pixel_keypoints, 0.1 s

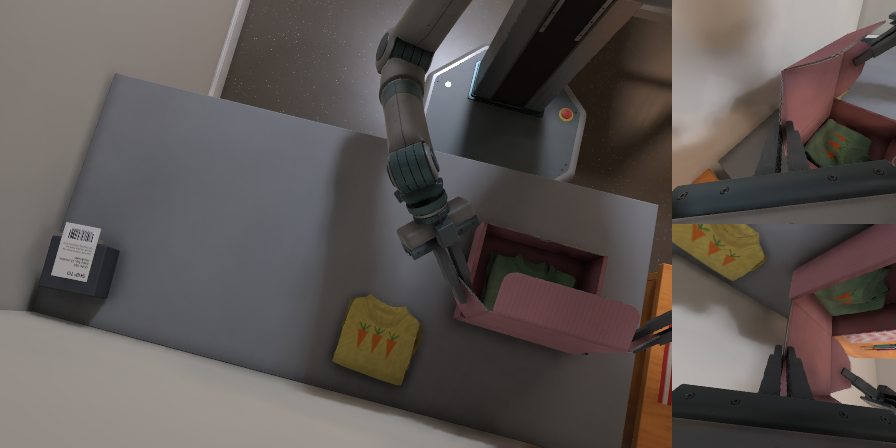R 232 125 1020, 41 84 35, 88 -47 9, 8. L 530 209 1002, -75 52 41, -50 -85 16, 9. Base. Camera 1245, 0 -18 -98

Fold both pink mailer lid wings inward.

R621510503624603502641595501 L849606506784656503798679502 B500500500
